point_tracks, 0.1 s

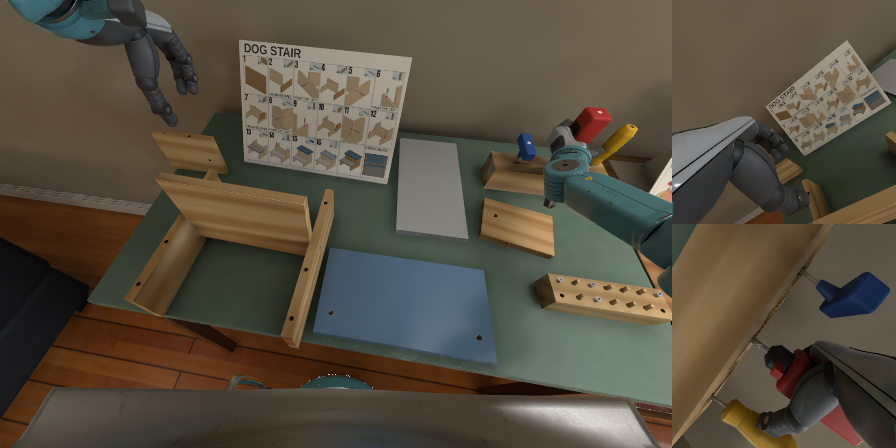R 596 -201 647, 94 -20 27, -31 -82 48, 43, tips 18 10 125, 20 71 123, 4 64 119. L -224 -177 388, 1 55 84, -3 84 -54, 58, tips 15 -10 124, 21 -83 125, 4 -83 125. Base. Camera 1366, 0 -56 -83
0: (548.8, 144.4, 0.615)
1: (595.7, 147.5, 0.632)
2: (575.9, 129.8, 0.662)
3: (0.018, 0.010, 0.125)
4: (0.020, 0.071, 0.123)
5: (0.004, 0.064, 0.119)
10: (122.0, -6.4, 0.288)
11: (168.4, 116.0, 0.367)
12: (187.2, 83.5, 0.410)
13: (0.015, -0.010, 0.124)
14: (0.021, -0.083, 0.125)
15: (0.004, -0.083, 0.125)
base: (0.000, 0.000, 0.000)

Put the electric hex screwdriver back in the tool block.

0: (547.4, 143.8, 0.611)
1: (599.5, 151.5, 0.621)
2: (570.0, 125.4, 0.666)
3: (0.014, 0.002, 0.124)
4: (0.021, 0.092, 0.125)
5: (0.005, 0.081, 0.124)
14: (0.022, -0.083, 0.125)
